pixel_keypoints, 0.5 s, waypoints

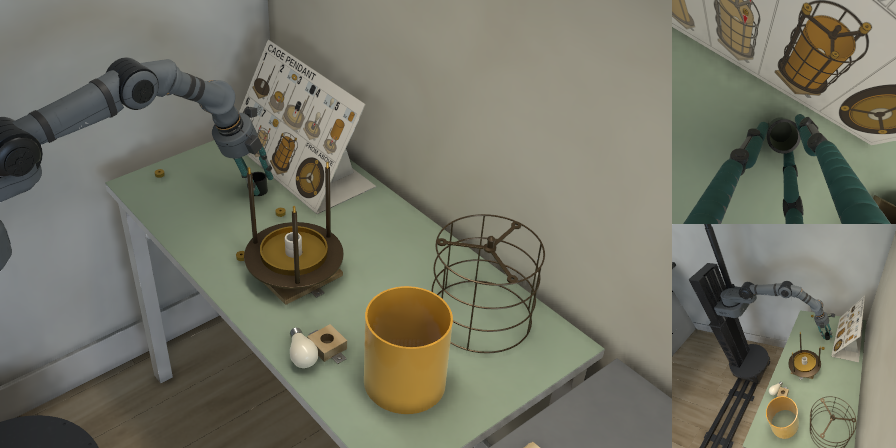R -201 -112 2199, 25 61 75, 90 -44 5, 49. Base. Camera 1333, -1 -78 -63

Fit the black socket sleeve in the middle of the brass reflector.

R406363487409420487430405488
